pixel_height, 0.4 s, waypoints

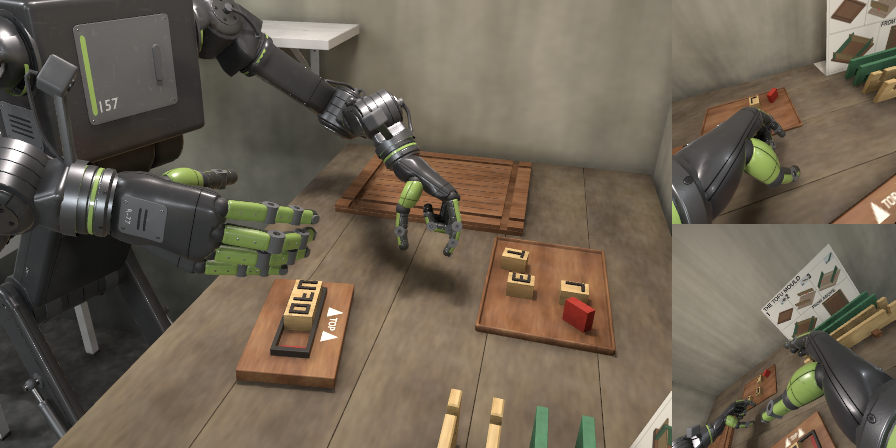R -70 240 547, 67 23 71, 71 11 -70, 96, tips 15 -12 123, 21 106 124, 4 106 125, -13 107 122, -28 104 102. L 136 442 833, -13 89 -44, -96 0 29, 34, tips 15 -13 125, 15 -80 125, 7 -44 74, -10 -40 66, -21 -39 59. Base. Camera 538, 0 44 90, 100 0 0

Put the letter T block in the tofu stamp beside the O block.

R264198298 L501236071499512501499t500500500i500500500m500500499r500500500l500500500 B500500500
